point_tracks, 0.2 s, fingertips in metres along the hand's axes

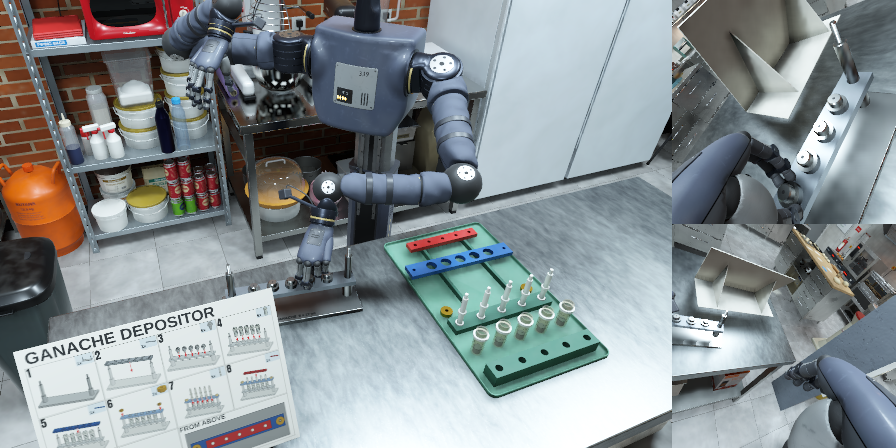R -299 -323 1262, -2 80 60, -40 55 -74, 96, tips 15 -12 123, 21 106 124, 4 106 125, -13 107 122, -28 104 102. L -65 129 1193, -3 79 61, 27 -58 76, 23, tips 15 -26 124, 24 -64 125, 7 -65 126, -10 -43 56, -22 -42 51. Base. Camera 914, 2 -80 -60
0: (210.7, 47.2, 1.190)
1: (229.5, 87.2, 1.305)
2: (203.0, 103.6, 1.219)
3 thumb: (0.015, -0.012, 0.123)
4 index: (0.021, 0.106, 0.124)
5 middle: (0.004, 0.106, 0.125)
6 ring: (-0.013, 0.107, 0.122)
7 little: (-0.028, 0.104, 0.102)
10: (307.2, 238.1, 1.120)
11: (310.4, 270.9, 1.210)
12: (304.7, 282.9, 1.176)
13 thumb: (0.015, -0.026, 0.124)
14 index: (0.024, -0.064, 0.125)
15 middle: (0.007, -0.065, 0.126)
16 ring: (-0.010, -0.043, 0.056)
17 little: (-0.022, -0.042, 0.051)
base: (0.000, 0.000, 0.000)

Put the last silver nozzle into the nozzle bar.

0: (210.7, 47.2, 1.190)
1: (229.5, 87.2, 1.305)
2: (203.1, 103.6, 1.220)
10: (307.1, 237.5, 1.118)
11: (310.6, 269.9, 1.210)
12: (304.4, 283.0, 1.174)
13 thumb: (0.015, -0.024, 0.124)
14 index: (0.024, -0.067, 0.125)
15 middle: (0.007, -0.068, 0.126)
16 ring: (-0.010, -0.044, 0.055)
17 little: (-0.021, -0.041, 0.051)
